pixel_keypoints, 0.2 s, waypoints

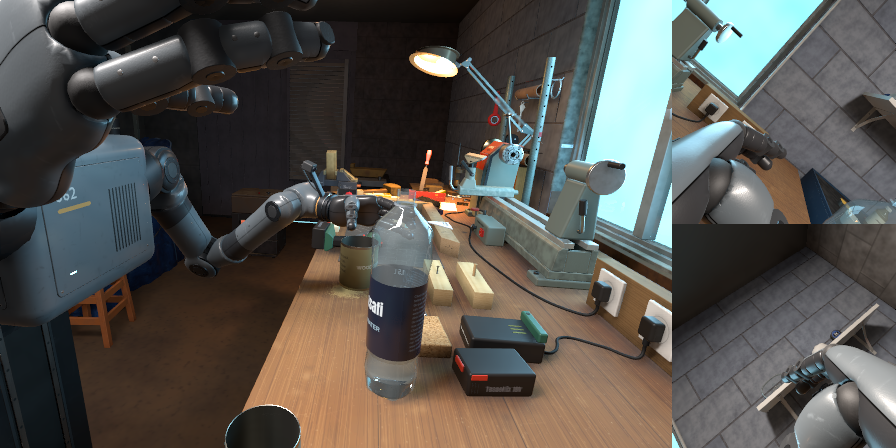R -52 -96 204, 82 -27 51, 48 -19 -86, 96, tips 17 -13 122, 29 106 124, 6 107 125, -18 107 121. L 84 -4 679, 30 39 -87, -95 10 -28, 96, tips 17 13 122, 29 -106 123, 6 -107 125, -18 -107 121. Camera 428, 4 -96 -27

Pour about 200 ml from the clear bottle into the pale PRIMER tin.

R126252499 L529485492513524496574521475t500500500i500500500m500500500
